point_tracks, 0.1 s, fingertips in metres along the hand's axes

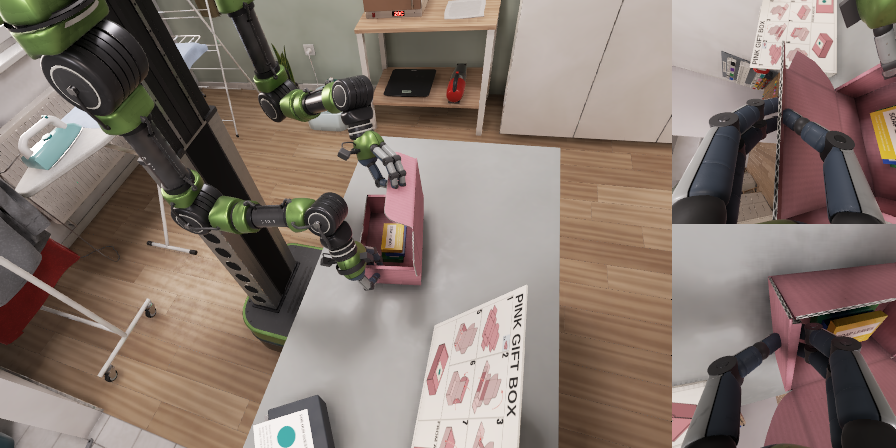R 99 119 955, 53 33 78, 1 -93 38, 4, tips 0 -10 143, 12 11 145, -12 11 146. L 133 -89 866, 49 79 -37, -21 52 83, 0, tips 0 5 143, 12 -11 146, -12 -8 146. Base. Camera 1769, -19 -60 -78
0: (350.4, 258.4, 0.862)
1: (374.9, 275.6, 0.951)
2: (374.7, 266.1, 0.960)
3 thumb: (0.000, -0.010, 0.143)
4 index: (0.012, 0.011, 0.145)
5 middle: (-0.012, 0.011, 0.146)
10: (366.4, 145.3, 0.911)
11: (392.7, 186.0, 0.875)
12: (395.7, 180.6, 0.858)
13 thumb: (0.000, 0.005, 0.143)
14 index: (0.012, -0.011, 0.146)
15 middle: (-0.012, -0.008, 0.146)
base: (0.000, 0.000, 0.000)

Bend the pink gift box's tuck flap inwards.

0: (350.2, 258.6, 0.861)
1: (374.7, 274.8, 0.951)
2: (374.5, 267.0, 0.959)
3 thumb: (0.000, 0.008, 0.134)
4 index: (0.012, -0.004, 0.139)
5 middle: (-0.012, -0.005, 0.139)
10: (363.2, 156.6, 0.944)
11: (391.7, 192.0, 0.895)
12: (391.9, 187.0, 0.878)
13 thumb: (0.000, -0.012, 0.133)
14 index: (0.012, 0.006, 0.139)
15 middle: (-0.012, 0.011, 0.137)
